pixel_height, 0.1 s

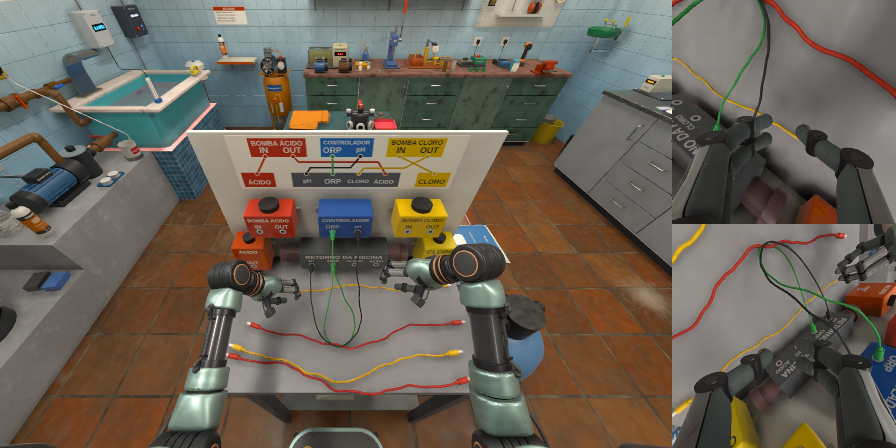R 150 561 333, -46 83 32, -77 -55 32, 25, tips 0 -21 146, 12 21 147, -12 21 146. L -144 682 352, 41 88 24, -84 47 -27, 25, tips 0 21 146, 12 -21 147, -12 -21 147. Base. Head 0 46. Camera 762, 0 72 70, 100 0 0

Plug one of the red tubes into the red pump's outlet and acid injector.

R400296180496516493501t500500500i500500500m500500500 L283308073499486506499t500500500i500500500m500500500 B500500500
